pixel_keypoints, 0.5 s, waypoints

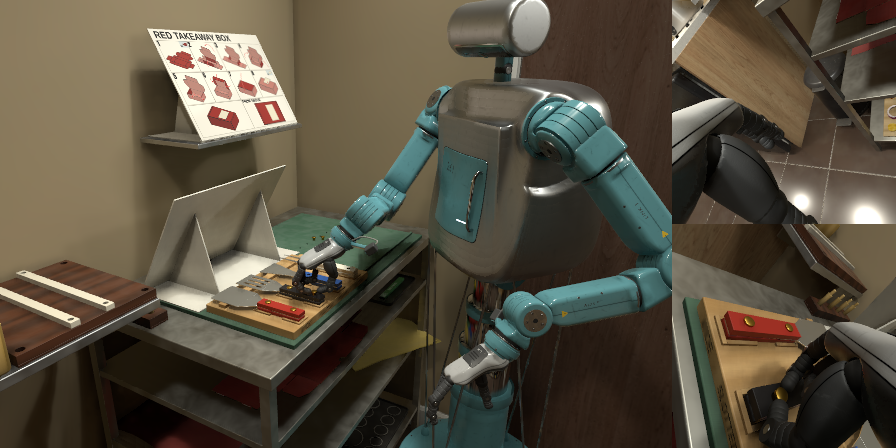R -54 165 1134, -10 95 31, -98 -3 -21, 5, tips 18 32 106, 18 59 108, 7 45 64. L 235 349 922, 0 95 32, 96 -8 25, 96, tips 15 12 123, 21 -106 124, 4 -106 125. Base. Camera 1432, 0 -95 -32

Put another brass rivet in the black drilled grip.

R480532501483604502469604500t500493500i499506500m500500508 L628691500 B500500500
